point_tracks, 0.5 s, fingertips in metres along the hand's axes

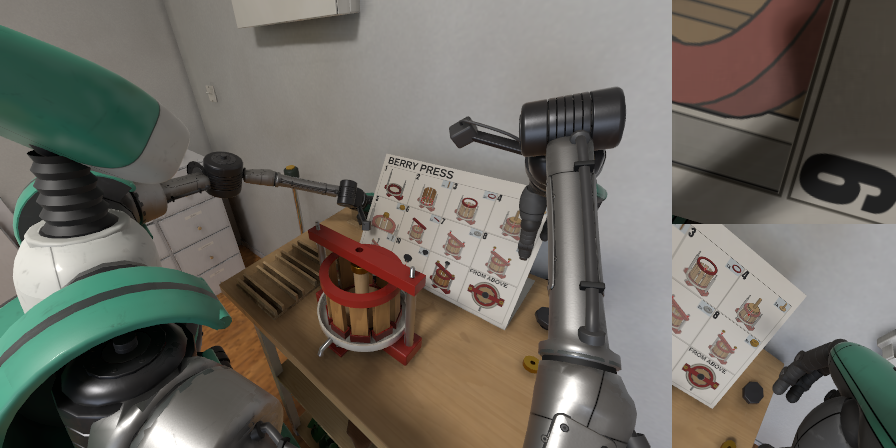R 285 23 443, 10 83 55, 70 -45 56, 44, tips 15 17 125, 24 76 126, 6 77 126, -10 40 66, -21 39 60. L 115 -10 1044, -9 48 87, -92 30 -26, 6, tips 18 -31 107, 18 -61 108, 6 -43 65, -10 -41 58, -21 -41 53. Base. Camera 580, -10 -83 -54
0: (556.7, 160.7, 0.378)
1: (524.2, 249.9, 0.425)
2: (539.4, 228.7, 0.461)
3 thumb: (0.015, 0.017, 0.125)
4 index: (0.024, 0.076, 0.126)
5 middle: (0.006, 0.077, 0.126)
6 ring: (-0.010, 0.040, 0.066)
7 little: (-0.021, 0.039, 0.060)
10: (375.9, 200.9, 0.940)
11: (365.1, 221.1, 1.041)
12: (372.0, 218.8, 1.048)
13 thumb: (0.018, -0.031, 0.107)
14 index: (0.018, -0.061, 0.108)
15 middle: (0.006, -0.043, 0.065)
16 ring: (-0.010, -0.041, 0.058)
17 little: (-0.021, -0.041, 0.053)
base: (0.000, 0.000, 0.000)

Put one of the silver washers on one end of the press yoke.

0: (556.5, 160.5, 0.378)
1: (524.2, 249.8, 0.425)
2: (539.5, 228.6, 0.461)
4 index: (0.024, 0.075, 0.126)
10: (372.5, 180.5, 0.899)
11: (363.9, 202.7, 1.004)
12: (369.5, 201.1, 1.007)
13 thumb: (0.017, -0.033, 0.105)
14 index: (0.019, -0.057, 0.106)
15 middle: (0.006, -0.044, 0.065)
16 ring: (-0.010, -0.043, 0.057)
17 little: (-0.022, -0.041, 0.053)
